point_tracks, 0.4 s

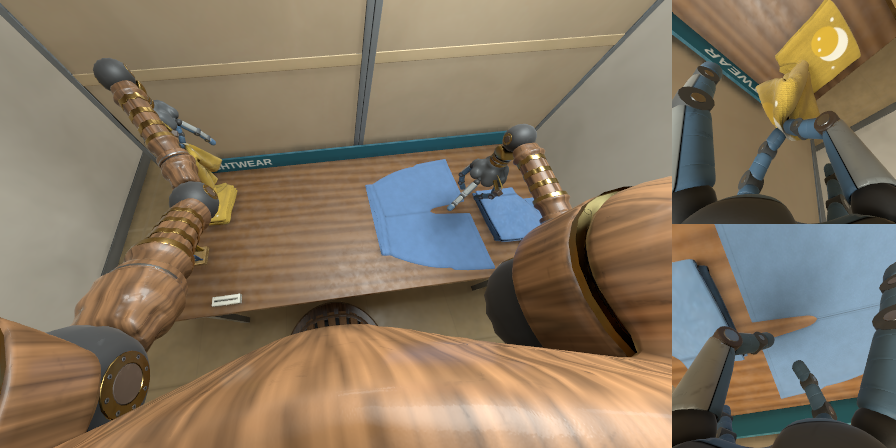R 565 -137 942, 0 45 89, -63 -69 35, 45, tips 0 -33 179, 146 0 157, 0 32 179, -146 0 158. L -602 -314 872, -3 29 96, 8 95 -29, 0, tips 0 12 174, 116 0 177, 3 -7 172, -116 0 177. Base. Camera 970, 0 -45 -89
0: (486.5, 171.7, 0.835)
1: (476.0, 195.4, 0.931)
2: (462.9, 185.4, 0.954)
3: (0.000, -0.033, 0.179)
4: (0.146, 0.000, 0.157)
5: (0.000, 0.032, 0.179)
6: (-0.146, 0.000, 0.158)
10: (158.1, 119.8, 0.758)
11: (180.2, 144.5, 0.869)
12: (180.8, 140.1, 0.875)
13: (0.000, 0.012, 0.174)
14: (0.116, 0.000, 0.177)
15: (0.003, -0.007, 0.172)
16: (-0.116, 0.000, 0.177)
base: (0.000, 0.000, 0.000)

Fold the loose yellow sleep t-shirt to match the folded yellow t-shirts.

0: (486.5, 171.8, 0.836)
1: (476.0, 195.5, 0.931)
2: (462.8, 185.5, 0.954)
5: (0.000, 0.033, 0.179)
6: (-0.145, 0.000, 0.158)
10: (157.8, 119.9, 0.757)
11: (180.1, 144.5, 0.869)
12: (180.7, 140.1, 0.875)
13: (0.000, -0.006, 0.161)
15: (0.000, 0.019, 0.151)
